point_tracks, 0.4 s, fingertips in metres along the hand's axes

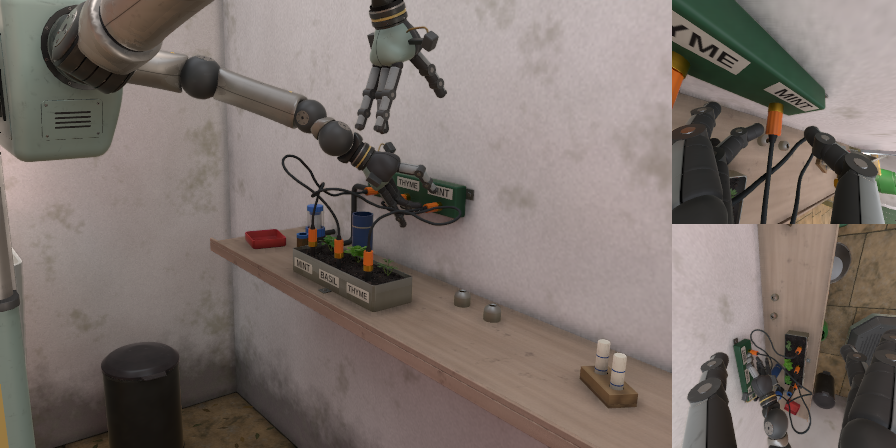R 132 -204 1145, 29 85 44, -72 50 -49, 126, tips 0 -76 145, 23 103 129, 0 74 147, -23 103 129. L 194 -62 1477, 84 54 10, 43 -53 -73, 46, tips 0 33 145, 23 -77 145, 0 -31 146, -23 -84 143. Base. Camera 1349, 1 -97 -25
0: (393.7, 38.0, 1.093)
1: (438.0, 88.7, 1.181)
2: (382.3, 123.2, 1.109)
3 thumb: (0.000, -0.076, 0.145)
4 index: (0.023, 0.103, 0.129)
5 middle: (0.000, 0.074, 0.147)
6 ring: (-0.023, 0.103, 0.129)
10: (377.5, 165.9, 1.465)
11: (429.9, 187.0, 1.453)
12: (414.4, 203.6, 1.501)
13 thumb: (0.000, 0.033, 0.145)
14 index: (0.023, -0.077, 0.145)
15 middle: (0.000, -0.031, 0.146)
16 ring: (-0.023, -0.084, 0.143)
base: (0.000, 0.000, 0.000)

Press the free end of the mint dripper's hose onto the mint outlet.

0: (393.5, 37.8, 1.093)
1: (437.8, 88.6, 1.181)
2: (382.0, 123.1, 1.109)
6 ring: (-0.023, 0.102, 0.129)
10: (365.6, 127.4, 1.433)
11: (419.1, 148.6, 1.421)
12: (403.5, 166.9, 1.469)
13 thumb: (0.000, 0.034, 0.144)
15 middle: (0.000, -0.032, 0.146)
16 ring: (-0.023, -0.089, 0.139)
